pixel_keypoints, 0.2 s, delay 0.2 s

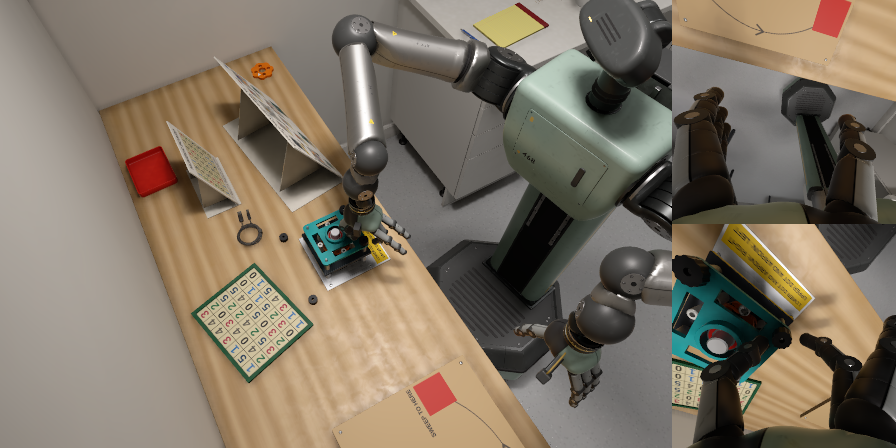R 72 35 1256, 9 53 85, 96 19 -22, 36, tips 0 -28 145, 23 103 128, 0 26 147, -23 103 128. L 403 257 930, 4 51 86, -61 -67 43, 126, tips 0 76 145, 23 -74 147, 0 -74 147, -23 -74 147. Base. Camera 1222, -4 -51 -86

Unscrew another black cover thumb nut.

R526479501523506508532535490t500499500i500500500m500501500r500500500 L736673500
